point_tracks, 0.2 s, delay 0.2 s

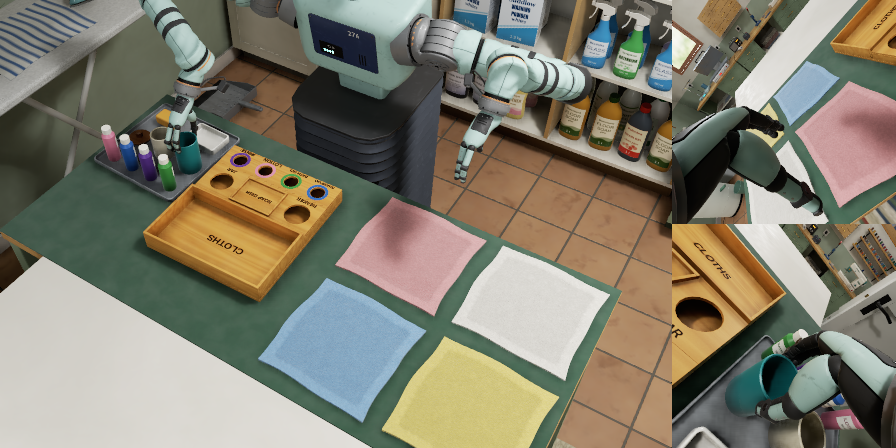R -367 -203 1864, 2 67 74, -52 64 -57, 53, tips 13 7 104, 18 73 105, 3 73 105. L 279 -129 1588, 2 67 74, 53 -64 56, 81, tips 13 10 103, 18 -89 104, 3 -89 105. Base. Camera 1333, -2 -67 -74
0: (176.1, 100.9, 1.775)
1: (194.0, 131.1, 1.885)
2: (175.2, 148.6, 1.843)
3: (0.013, 0.007, 0.104)
4: (0.018, 0.073, 0.105)
5: (0.003, 0.073, 0.105)
10: (475.9, 116.7, 1.498)
11: (479.0, 147.1, 1.616)
12: (458.4, 175.8, 1.559)
13: (0.013, 0.010, 0.103)
14: (0.018, -0.089, 0.104)
15: (0.003, -0.089, 0.105)
base: (0.000, 0.000, 0.000)

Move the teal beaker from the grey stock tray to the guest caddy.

0: (175.9, 100.0, 1.773)
1: (192.0, 132.0, 1.878)
2: (176.9, 145.9, 1.845)
3: (0.014, 0.024, 0.102)
4: (0.017, 0.060, 0.104)
5: (0.003, 0.066, 0.104)
10: (475.9, 116.6, 1.498)
11: (479.1, 147.1, 1.616)
12: (458.5, 175.7, 1.559)
